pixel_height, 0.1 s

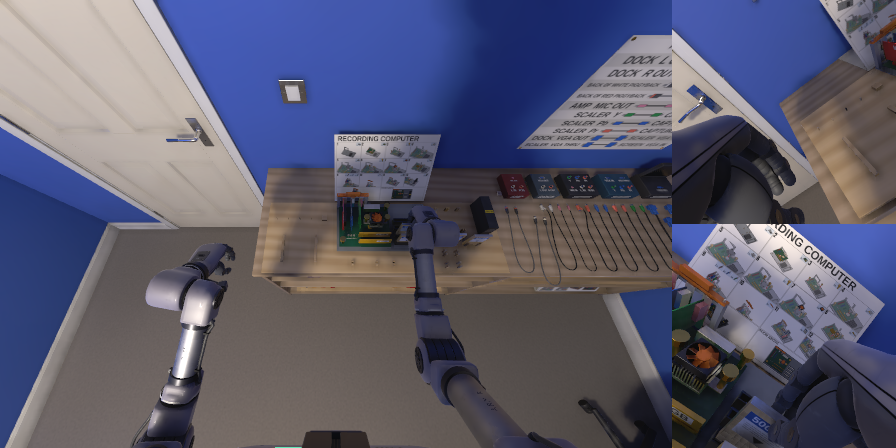R 288 781 351, -1 100 6, 1 -6 100, 3, tips 14 37 124, 21 55 126, 5 55 125, -12 43 56, -28 40 51. L -330 680 172, 0 100 0, 3 0 -100, 21, tips 15 -29 125, 22 -65 125, 5 -64 125, -11 -40 66, -27 -37 59. Base. Head 0 66. Camera 926, 0 91 41, 100 0 0

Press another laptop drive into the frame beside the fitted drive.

R410224140500500500497t508541477i498476488m500480488r500500500l500500500 L228262247500500500499t500500500i500500500m500500500r500500499l500500499
